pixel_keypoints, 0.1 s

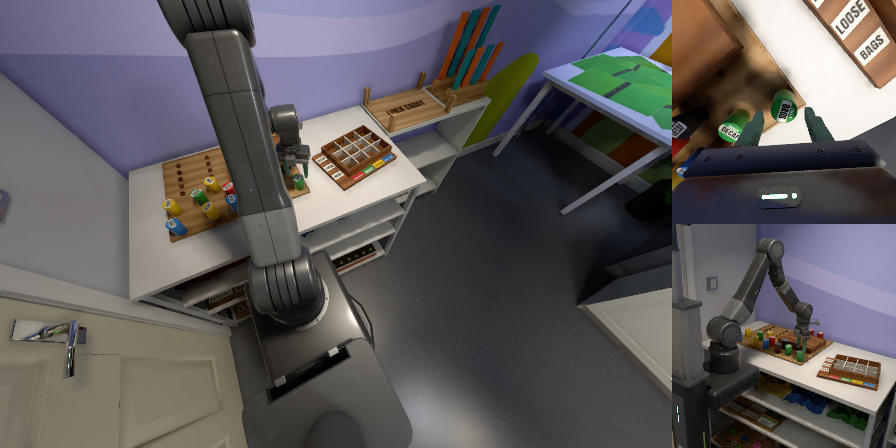R -147 -192 848, 0 51 86, 99 10 -6, 58. Base. Camera 720, 0 -51 -86

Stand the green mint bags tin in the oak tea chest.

R456392522
